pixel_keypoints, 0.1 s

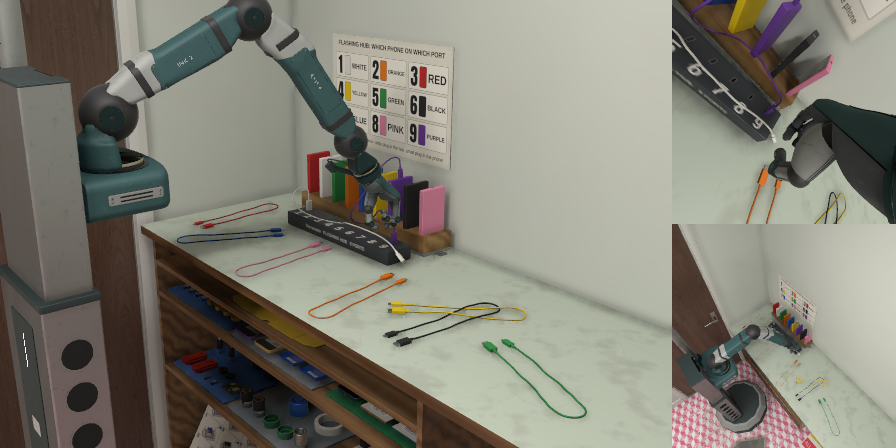R 108 16 1951, -5 99 12, 82 -3 57, 7, tips 18 31 107, 18 63 107, 6 43 73. Base. Camera 732, -1 -95 -32

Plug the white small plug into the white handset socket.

R562444511552519504562520507t500499500i500501500m500500501 B500500500
